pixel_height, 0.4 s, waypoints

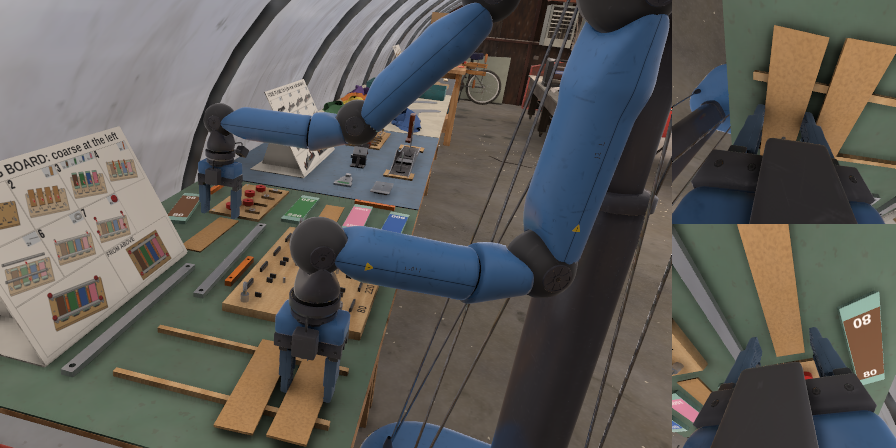R -243 482 1195, 0 100 0, -96 0 27, 70. L 5 506 606, 1 100 0, -97 1 23, 53. Base. Camera 530, 3 38 92, 100 -9 0

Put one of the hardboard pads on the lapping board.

R219209048 L309343072500517500490 B500500500
